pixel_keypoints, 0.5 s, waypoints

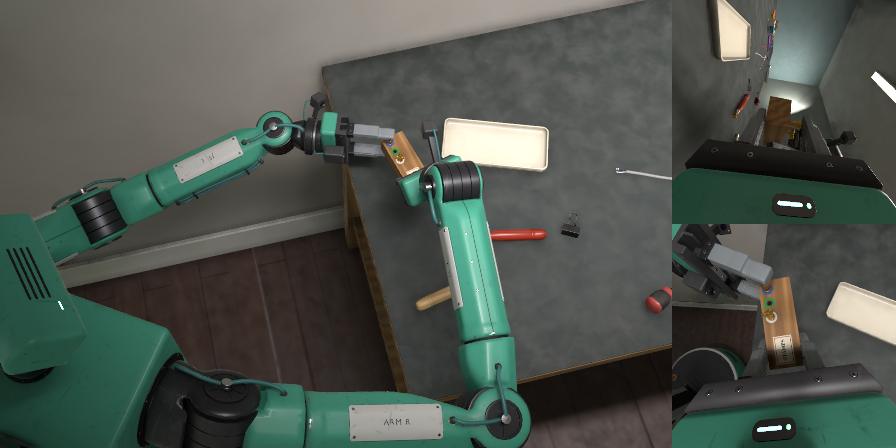R 144 -85 1609, -21 -10 97, 89 -42 15, 44. L 95 -150 1636, 99 10 -9, -4 -42 -91, 52. Camera 1560, -3 -43 -90

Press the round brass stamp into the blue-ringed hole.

R599435499565437500592419499 L458364500520350491522392508
